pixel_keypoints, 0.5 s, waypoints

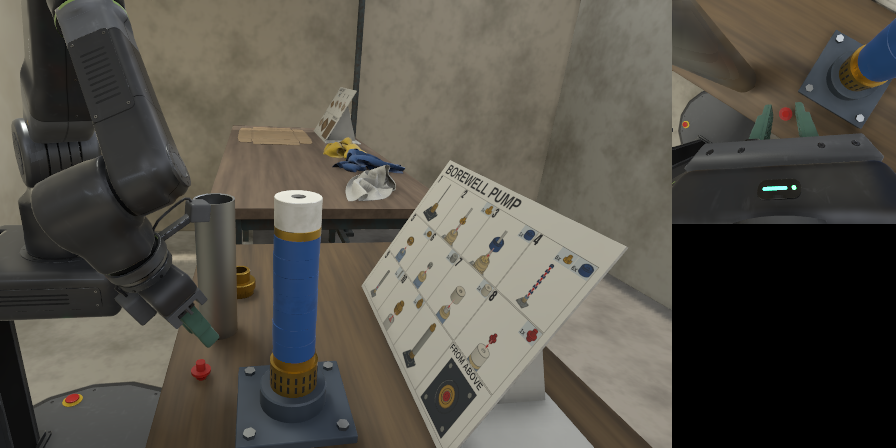R -181 140 571, 29 71 64, 72 27 -64, 32. Base. Camera 1129, 6 -94 -33

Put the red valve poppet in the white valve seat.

R314620528
